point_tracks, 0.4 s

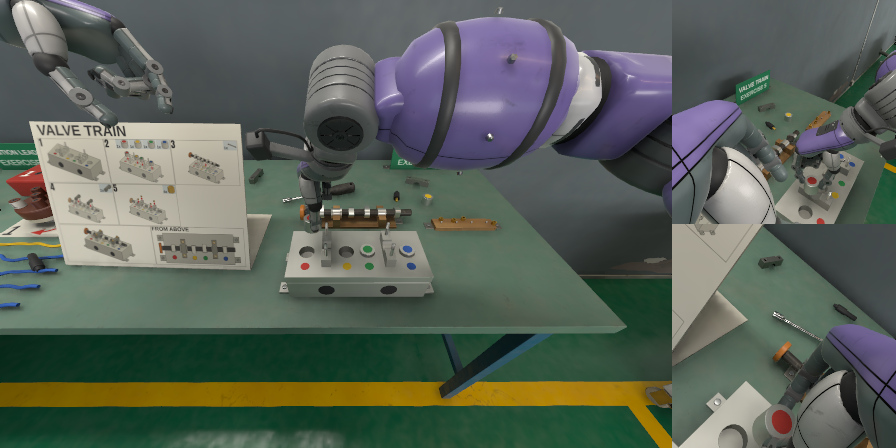R -42 -11 401, -4 82 58, -24 -57 79, 14, tips 15 27 124, 15 66 125, 7 45 63, -10 43 56. L -224 -131 250, 49 85 22, -64 52 -57, 25, tips 15 -19 125, 15 -75 125, 6 -43 74, -10 -40 66. Base. Head 0 42. Camera 413, 0 -74 -67
0: (309.9, 149.7, 0.332)
1: (313.1, 222.3, 0.388)
2: (310.1, 212.0, 0.415)
3: (0.015, 0.027, 0.124)
4: (0.015, 0.066, 0.125)
5: (0.007, 0.045, 0.063)
6: (-0.010, 0.043, 0.056)
10: (51.6, -9.8, 0.223)
11: (109.6, 110.5, 0.237)
12: (156.1, 101.7, 0.263)
13: (0.015, -0.019, 0.125)
14: (0.015, -0.075, 0.125)
15: (0.006, -0.043, 0.074)
16: (-0.010, -0.040, 0.066)
base: (0.000, 0.000, 0.000)
head: (-0.001, 0.739)

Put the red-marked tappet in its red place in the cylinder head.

0: (302.1, 178.5, 0.360)
1: (305.9, 241.1, 0.418)
2: (303.4, 235.0, 0.433)
3: (0.016, 0.043, 0.119)
4: (0.017, 0.049, 0.120)
10: (52.0, -9.6, 0.224)
11: (109.9, 110.5, 0.237)
12: (156.3, 101.7, 0.263)
15: (0.006, -0.043, 0.075)
head: (-0.002, 0.738)
